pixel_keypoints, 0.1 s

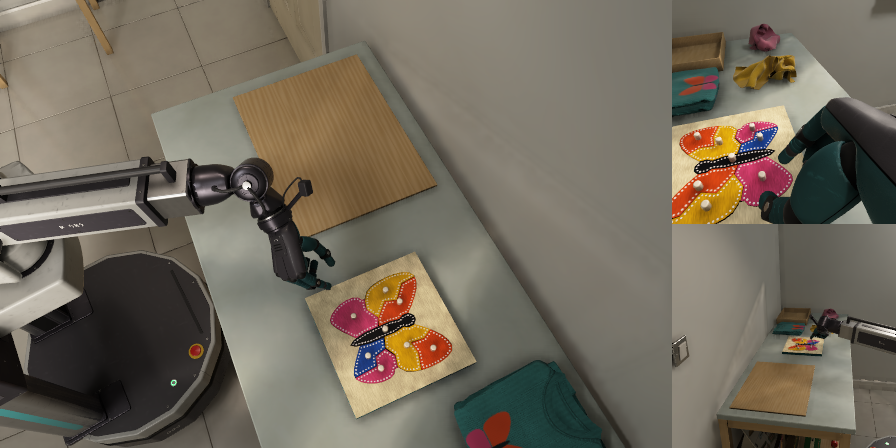R -16 95 969, 67 38 64, -13 90 -41, 15, tips 15 24 122, 15 71 123, 6 36 87, -8 31 78, -18 32 70. Camera 1037, -3 -45 -89

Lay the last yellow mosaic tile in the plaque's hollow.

R430537486479560487476581489t500500500i500500500m500500500r500500500l500500500
